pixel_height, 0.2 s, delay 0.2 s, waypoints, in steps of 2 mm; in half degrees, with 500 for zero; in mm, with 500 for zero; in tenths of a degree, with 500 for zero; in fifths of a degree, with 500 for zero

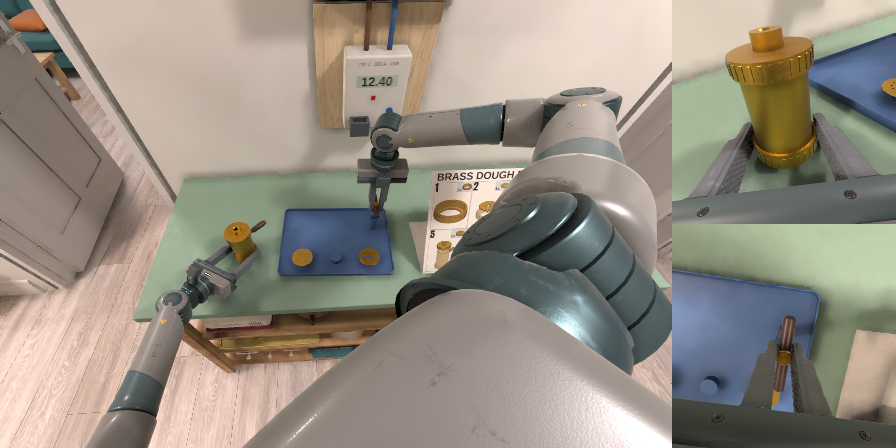R 120 662 580, 0 100 1, 100 0 1, 17. L -274 753 487, 42 31 85, 90 0 -44, 71. Base. Head -44 52. Camera 1609, 0 79 61, 100 0 0

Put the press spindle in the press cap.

R376193501500499499483 L245248428500501500490 B500500500
